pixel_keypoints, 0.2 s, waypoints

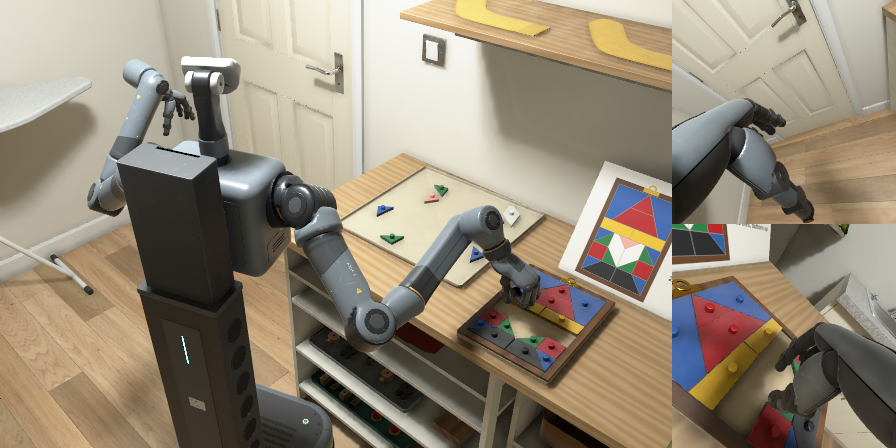R 425 181 1535, 2 83 56, 81 31 -49, 14, tips 17 25 124, 25 68 125, 6 44 75, -13 40 66. L -483 -307 2009, 3 82 57, -42 53 -74, 96, tips 17 13 122, 29 -106 123, 6 -107 125, -18 -107 121. Base. Camera 1105, -3 -82 -57

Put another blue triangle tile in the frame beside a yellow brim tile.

R662512559650570552661572561t501500500i500500500m500499499r500500500 L336294500 B500500500
